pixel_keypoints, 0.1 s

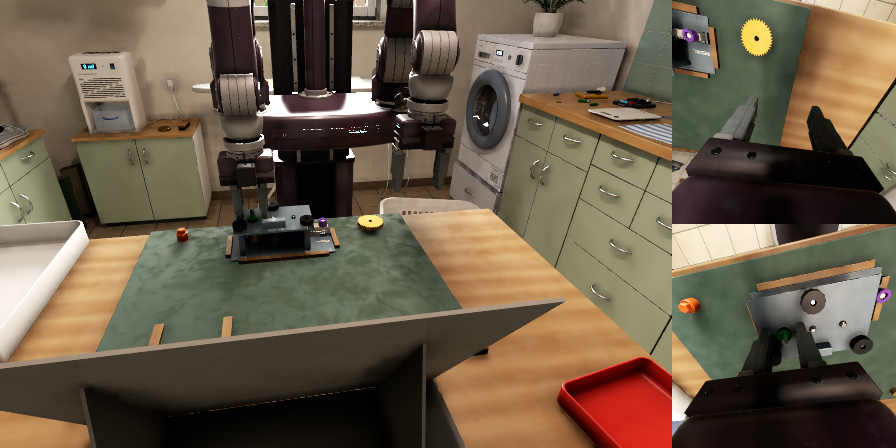R -160 -18 759, 0 87 49, 99 -8 15, 34. L 152 -77 740, -2 87 49, 99 -6 15, 70. Base. Camera 444, 1 -87 -49

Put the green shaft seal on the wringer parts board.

R409396499407486500425484497 L588341500 B500500500
